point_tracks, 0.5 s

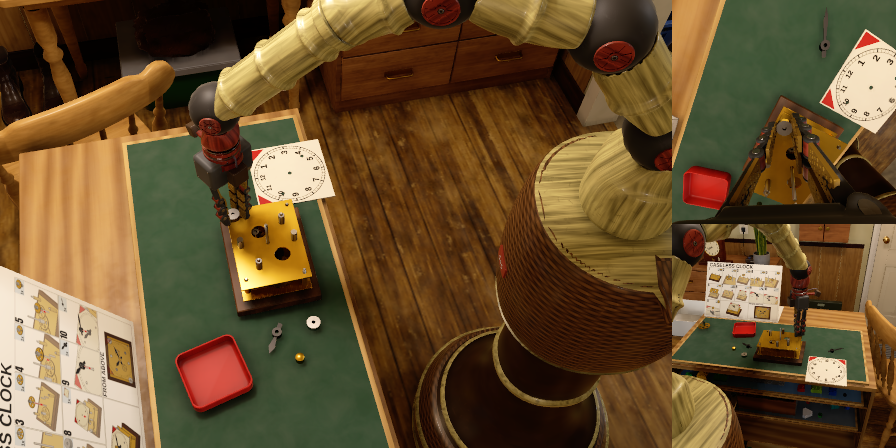R -196 -24 1362, -2 57 82, 71 -57 41, 23. Base. Camera 1220, 3 -57 -82
0: (224.5, 170.2, 1.264)
1: (222.3, 216.6, 1.353)
2: (239.8, 203.9, 1.371)
base: (0.000, 0.000, 0.000)

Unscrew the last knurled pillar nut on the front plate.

0: (225.5, 169.1, 1.264)
1: (217.1, 214.5, 1.354)
2: (246.0, 204.4, 1.369)
